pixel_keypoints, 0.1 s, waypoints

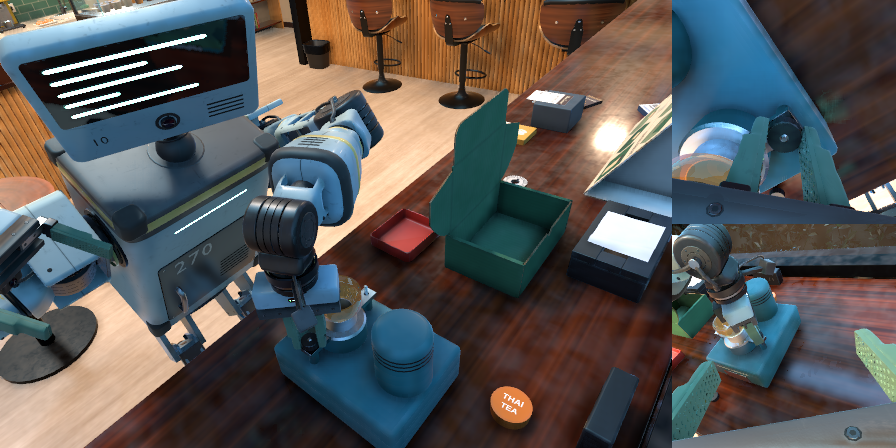R -306 72 513, 94 34 7, -18 66 -73, 110. L -39 168 650, 12 80 59, -99 11 6, 26. Base. Camera 650, -12 -79 -60

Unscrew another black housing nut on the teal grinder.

R141540499 L459581500461670498485666501 B500500500
